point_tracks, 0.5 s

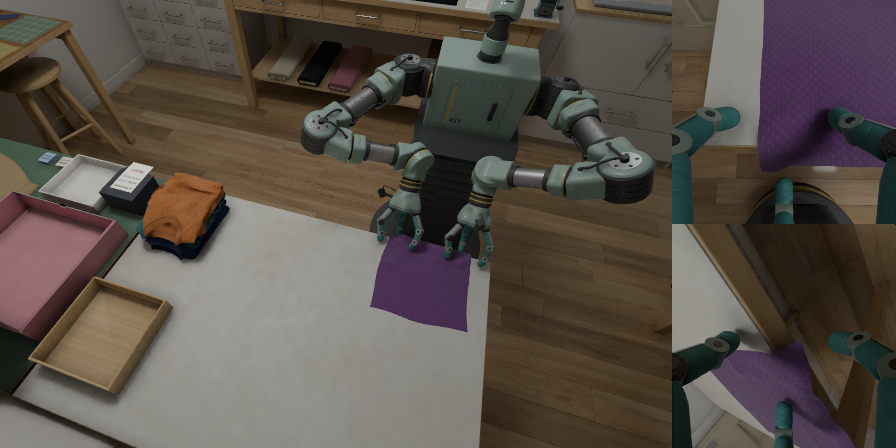R 182 43 1032, -18 93 31, 95 8 31, 87, tips 0 -52 147, 45 26 147, -45 25 147. L 367 87 997, -17 93 31, -95 -7 -31, 88, tips 0 52 147, 45 -26 147, -45 -26 147. Base. Camera 863, 0 -59 -81
0: (405.6, 198.8, 0.995)
1: (379.6, 236.1, 1.015)
2: (411.8, 238.4, 1.049)
3: (0.000, -0.052, 0.147)
4: (0.045, 0.026, 0.147)
5: (-0.045, 0.025, 0.147)
10: (474.9, 214.0, 0.960)
11: (446.6, 252.5, 0.981)
12: (477.7, 254.1, 1.014)
13: (0.000, 0.052, 0.147)
14: (0.045, -0.026, 0.147)
15: (-0.045, -0.026, 0.147)
base: (0.000, 0.000, 0.000)

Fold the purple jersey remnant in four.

0: (405.0, 201.6, 0.989)
1: (378.7, 239.0, 1.010)
2: (411.3, 241.1, 1.044)
5: (-0.045, 0.026, 0.147)
10: (475.0, 217.6, 0.953)
11: (446.3, 256.1, 0.974)
12: (477.8, 257.5, 1.008)
